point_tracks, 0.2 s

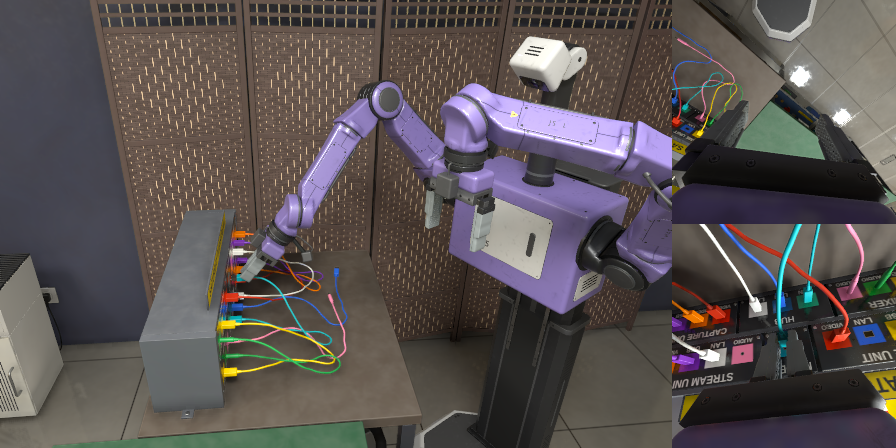R -218 121 1233, -62 72 29, 11 46 -88, 14. L 209 13 882, -2 89 46, 59 38 -71, 94. Camera 821, 1 -89 -46
0: (275.2, 237.3, 1.197)
1: (246.8, 268.4, 1.247)
2: (246.2, 275.8, 1.218)
10: (462.3, 166.3, 0.827)
11: (479.1, 243.5, 0.841)
12: (429.8, 218.4, 0.922)

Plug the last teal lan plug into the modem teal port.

0: (274.1, 237.9, 1.197)
1: (245.6, 270.5, 1.241)
2: (245.3, 274.9, 1.224)
10: (462.2, 166.5, 0.826)
11: (479.0, 243.7, 0.841)
12: (429.7, 218.6, 0.922)
